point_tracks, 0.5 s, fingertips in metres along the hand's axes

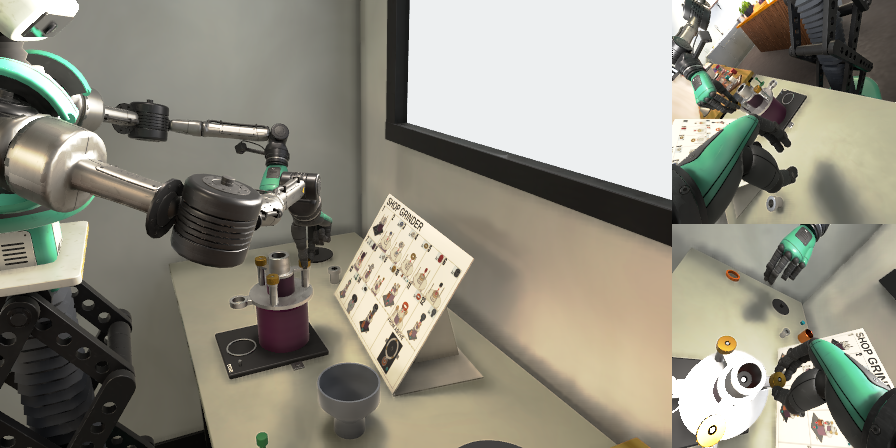R -64 75 1112, 3 93 35, 10 -35 93, 15, tips 16 31 124, 25 63 126, 7 60 124, -10 43 56, -22 42 51. L -173 -16 1366, 2 94 34, 7 -34 94, 30, tips 15 -24 124, 23 -69 125, 6 -69 125, -10 -40 66, -21 -39 59. Base. Camera 651, -2 -94 -35
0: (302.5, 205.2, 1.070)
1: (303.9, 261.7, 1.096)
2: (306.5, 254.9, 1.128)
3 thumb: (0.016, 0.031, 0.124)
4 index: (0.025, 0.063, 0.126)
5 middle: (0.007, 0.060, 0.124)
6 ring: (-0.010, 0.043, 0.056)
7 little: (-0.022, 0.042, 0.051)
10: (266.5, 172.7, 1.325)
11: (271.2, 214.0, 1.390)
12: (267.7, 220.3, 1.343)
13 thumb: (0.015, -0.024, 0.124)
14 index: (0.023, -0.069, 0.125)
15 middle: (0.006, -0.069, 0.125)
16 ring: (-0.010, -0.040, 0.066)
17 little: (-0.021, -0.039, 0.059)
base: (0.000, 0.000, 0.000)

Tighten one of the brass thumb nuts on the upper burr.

0: (300.7, 204.6, 1.070)
1: (301.6, 261.5, 1.095)
2: (304.5, 254.3, 1.130)
3 thumb: (0.016, 0.030, 0.124)
4 index: (0.025, 0.064, 0.126)
5 middle: (0.006, 0.062, 0.125)
10: (266.1, 172.6, 1.325)
11: (270.9, 213.9, 1.390)
12: (267.3, 220.2, 1.343)
